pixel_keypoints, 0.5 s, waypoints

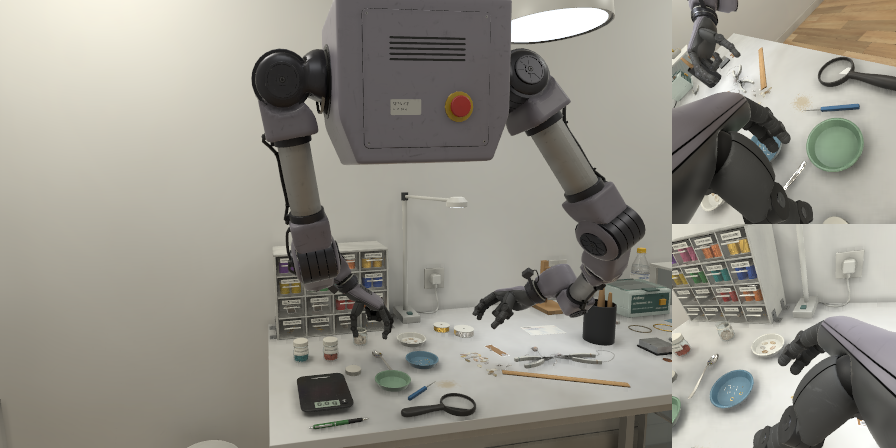R 427 268 1195, -67 74 -4, -20 -12 97, 70, tips 15 4 125, 24 89 125, 5 89 125, -11 40 66, -27 38 60. L 96 304 1174, 3 99 13, -99 1 11, 64, tips 15 -7 124, 24 -86 125, 5 -86 125, -11 -40 66, -27 -38 59. Base. Camera 1332, -3 -99 -13

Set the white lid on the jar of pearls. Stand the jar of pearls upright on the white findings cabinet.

R676593501657648501640632501t500500499i500500500m500501500r500500500l500500500 L532599501517661501550661500t500500500i500500500m500500500r500500500l500500500 B516452597
